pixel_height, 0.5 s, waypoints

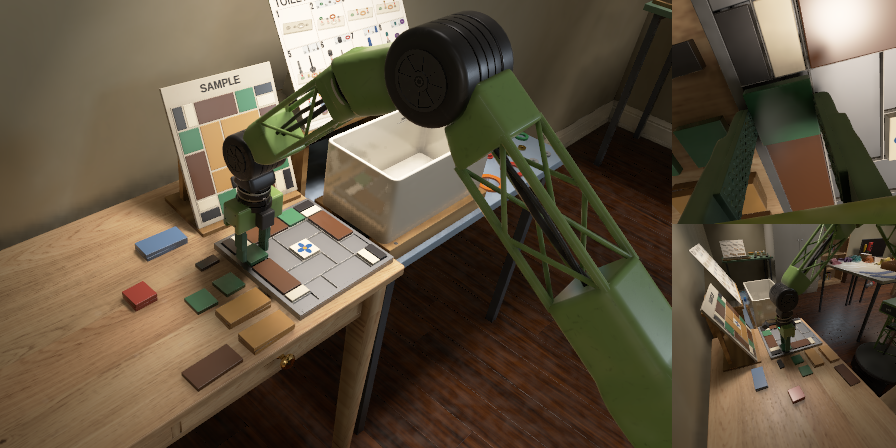R -86 863 999, 0 100 -1, 71 0 70, 45. Base. Camera 890, 6 61 79, 100 -10 0

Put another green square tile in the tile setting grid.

R251255020500500500490 B500500500
